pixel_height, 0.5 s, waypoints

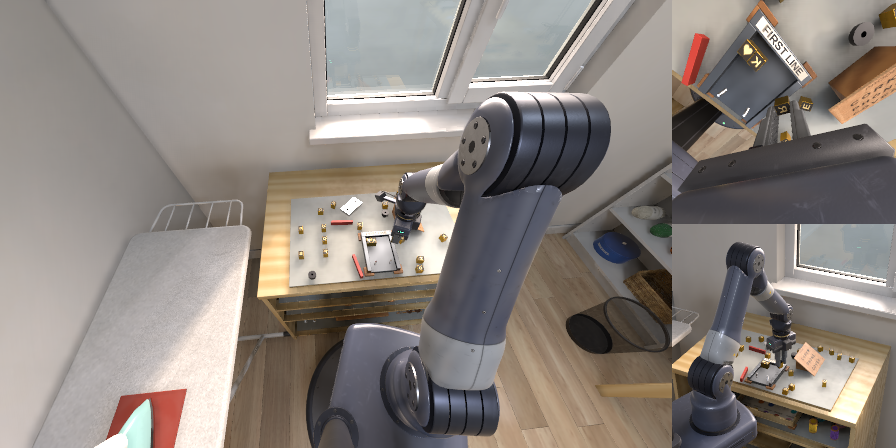R 195 644 402, 0 100 -1, 33 1 94, 19. Base. Head 15 55. Camera 724, 0 82 57, 100 0 0

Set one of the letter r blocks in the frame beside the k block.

R382234083500450501491 B500500500
